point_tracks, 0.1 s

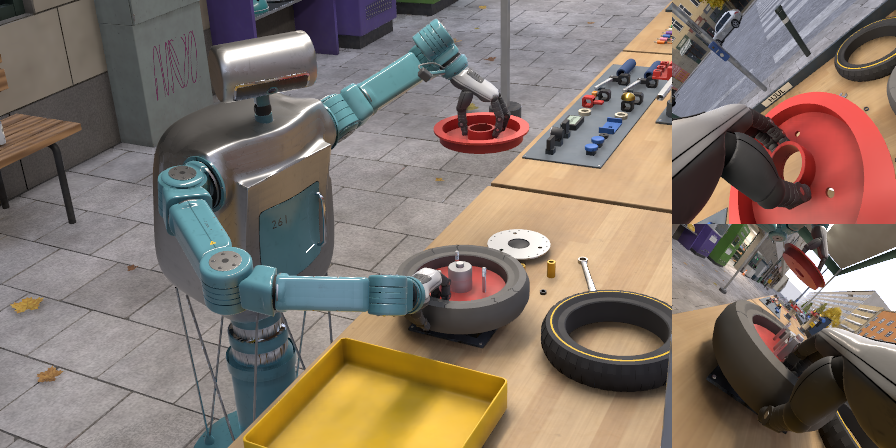R 183 164 1772, 30 64 70, 48 -74 47, 41, tips 15 15 124, 21 71 125, 4 71 125. L 316 -204 2040, 7 89 44, -95 -8 31, 50, tips 16 -13 125, 22 -78 125, 4 -79 126. Base. Camera 1020, -8 -90 -44
0: (416.4, 271.4, 1.687)
1: (424.9, 322.6, 1.757)
2: (438.7, 297.2, 1.786)
3: (0.015, 0.015, 0.124)
4: (0.021, 0.071, 0.125)
5: (0.004, 0.071, 0.125)
10: (479.9, 76.1, 1.987)
11: (464.3, 128.5, 2.051)
12: (496.4, 130.0, 2.029)
13: (0.016, -0.013, 0.125)
14: (0.022, -0.078, 0.125)
15: (0.004, -0.079, 0.126)
base: (0.000, 0.000, 0.000)

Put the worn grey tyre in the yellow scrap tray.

0: (415.9, 271.5, 1.687)
1: (426.4, 319.2, 1.761)
2: (436.5, 300.5, 1.782)
3: (0.017, 0.041, 0.119)
4: (0.020, 0.052, 0.120)
5: (0.004, 0.059, 0.121)
10: (479.5, 75.3, 1.986)
11: (467.3, 127.9, 2.048)
12: (492.7, 129.0, 2.031)
13: (0.017, -0.043, 0.118)
14: (0.021, -0.059, 0.121)
15: (0.005, -0.068, 0.123)
